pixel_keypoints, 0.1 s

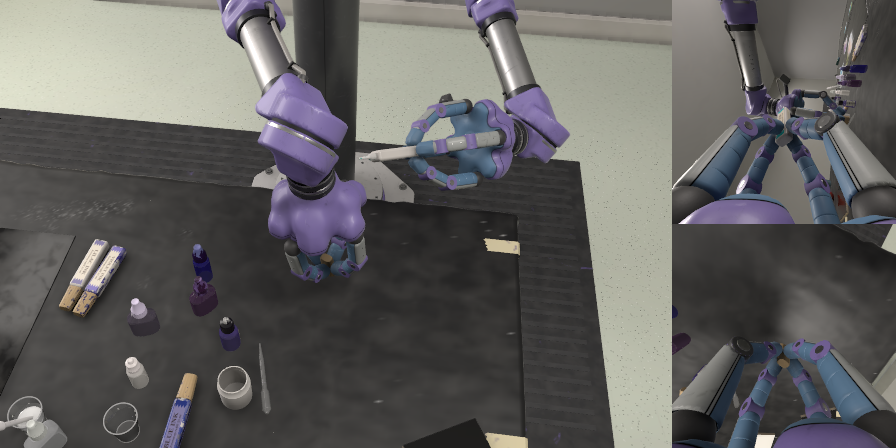R -12 55 1007, 10 59 80, 81 42 -41, 13, tips 0 -17 177, 13 0 177, 1 15 178, -13 1 178. L 121 -109 1018, -82 17 -55, -55 4 84, 16, tips 0 17 178, 13 0 178, 0 -19 179, -15 0 178. Camera 894, 0 -63 -78

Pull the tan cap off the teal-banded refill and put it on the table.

R490493525486566516497575522t501529479i460499467m499458465r545498460 L638377500575390494585388506t499470479i458500464m499546463r543500463
